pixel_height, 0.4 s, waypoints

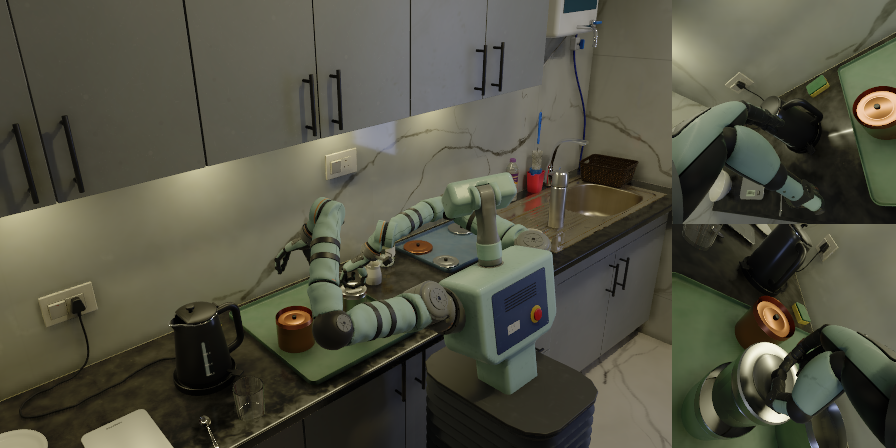R 7 892 1588, -6 100 0, -100 -6 -4, 3, tips 14 27 90, 15 48 92, 5 37 53. L -133 711 1367, 0 100 0, 93 0 -37, 81, tips 13 10 103, 18 -89 104, 3 -90 105. Base. Camera 1060, -2 39 92, 100 5 0

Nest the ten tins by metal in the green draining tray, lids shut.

R352296137500500500497t502518490i504483488m500500500 L298270349
